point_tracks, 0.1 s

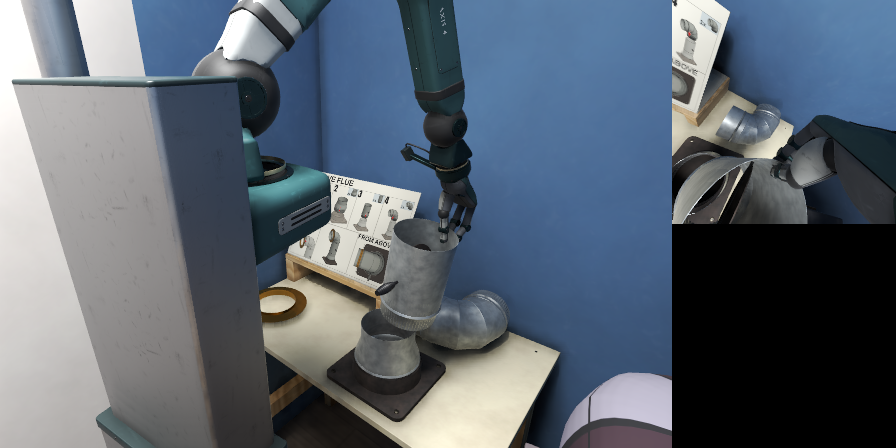R 230 27 818, -24 95 20, 83 9 55, 0, tips 15 41 124, 21 52 125, 6 54 125. Base. Camera 707, -2 -93 -37
0: (463.8, 179.8, 0.794)
1: (442.6, 235.6, 0.812)
2: (449.1, 236.4, 0.823)
3: (0.015, 0.041, 0.124)
4: (0.021, 0.052, 0.125)
5: (0.006, 0.054, 0.125)
base: (0.000, 0.000, 0.000)

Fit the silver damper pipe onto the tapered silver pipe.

0: (446.2, 175.8, 0.818)
1: (426.8, 230.5, 0.833)
2: (432.9, 231.2, 0.845)
3: (0.021, 0.078, 0.102)
4: (0.019, 0.026, 0.110)
5: (0.005, 0.039, 0.117)
